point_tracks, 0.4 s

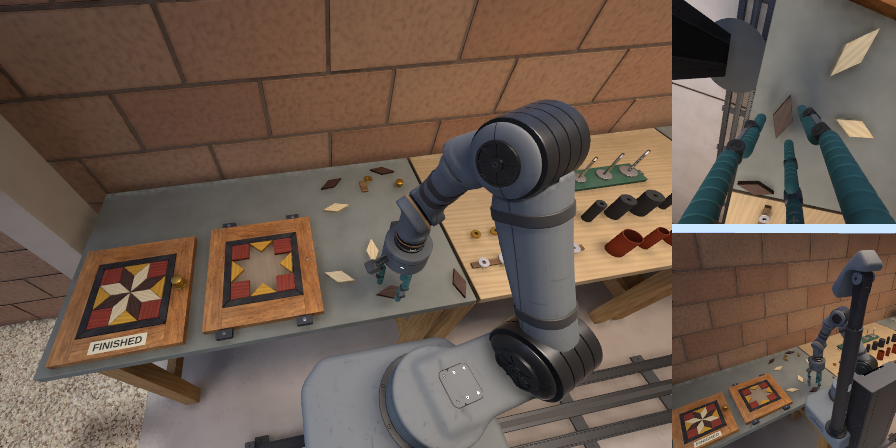R 151 158 789, -1 62 79, -94 -27 20, 57. Base. Head -10 52. Camera 768, 0 -62 -79
0: (401.4, 259.2, 0.695)
1: (407.4, 287.9, 0.781)
2: (378.6, 278.7, 0.797)
base: (0.000, 0.000, 0.000)
head: (-0.173, 0.908)

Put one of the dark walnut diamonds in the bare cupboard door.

0: (402.0, 260.0, 0.698)
1: (408.2, 288.4, 0.784)
2: (379.5, 279.4, 0.800)
head: (-0.175, 0.907)
